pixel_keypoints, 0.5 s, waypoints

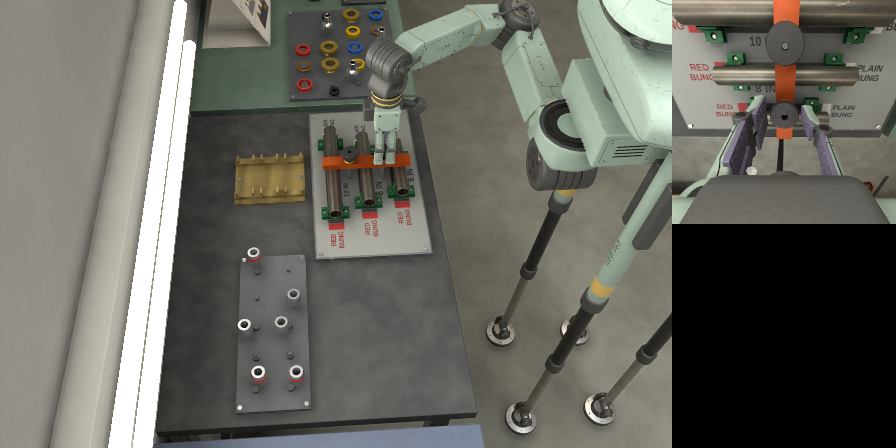R 105 -169 1459, 1 60 80, -6 -80 60, 44. Base. Camera 1165, -1 -60 -80

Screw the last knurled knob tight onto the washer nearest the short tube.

R548327500545391509545382491 B500500500
